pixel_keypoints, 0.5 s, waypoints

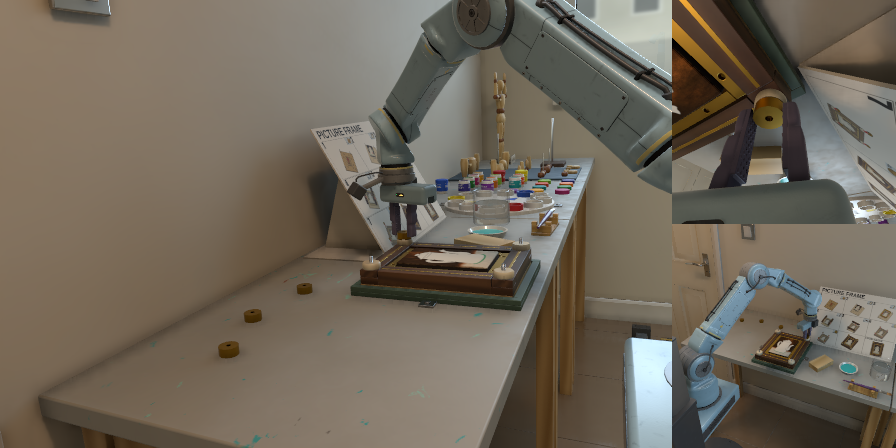R 120 9 1069, 7 98 20, -70 -10 71, 25. Base. Camera 304, -7 -98 -20

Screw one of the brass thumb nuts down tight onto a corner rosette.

R562414503569511491559503515 B500500500
